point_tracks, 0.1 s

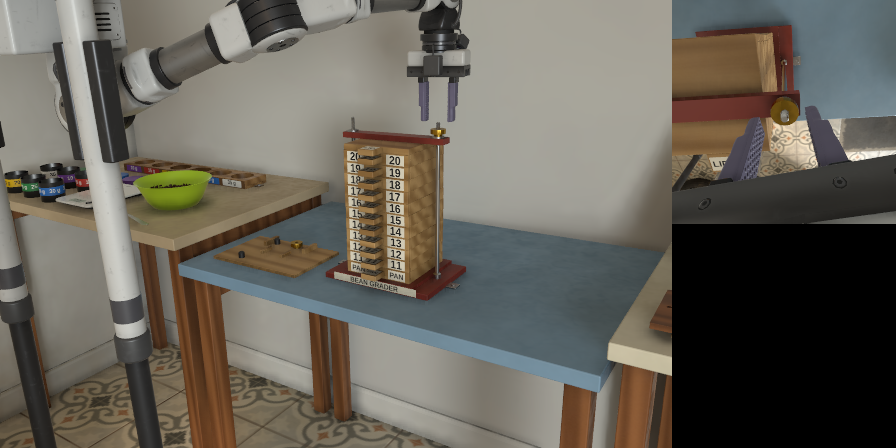R 197 -211 1245, 3 96 29, 90 10 -43, 42. Base. Camera 535, -4 -95 -30
0: (437.8, 49.7, 1.210)
1: (421.7, 113.5, 1.259)
2: (452.6, 114.3, 1.232)
base: (0.000, 0.000, 0.000)

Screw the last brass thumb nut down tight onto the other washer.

0: (432.0, 35.9, 1.211)
1: (415.7, 100.4, 1.257)
2: (447.3, 100.6, 1.236)
